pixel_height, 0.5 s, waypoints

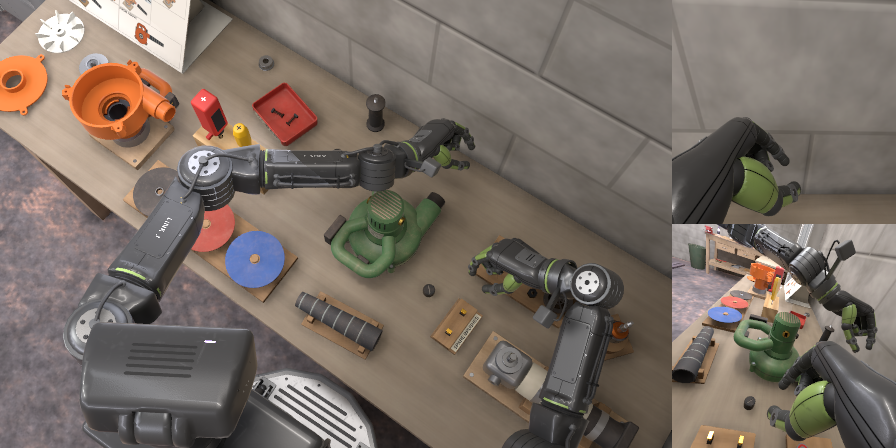R 206 1196 342, -42 91 -7, -60 -22 77, 12, tips 15 28 124, 15 66 125, 7 44 74, -10 40 66, -22 39 60. L 195 1179 588, 69 73 -6, -32 23 -92, 12, tips 15 -28 125, 15 -65 125, 7 -44 74, -10 -41 66, -21 -39 59. Base. Camera 1363, -5 93 36, 100 5 0

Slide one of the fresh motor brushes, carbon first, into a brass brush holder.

R469304074511480451499t500499500i500500500m500500500r500500500l500500499 L466153184500500500501t500500500i500500500m500500500r500500500l500500500 B500500500
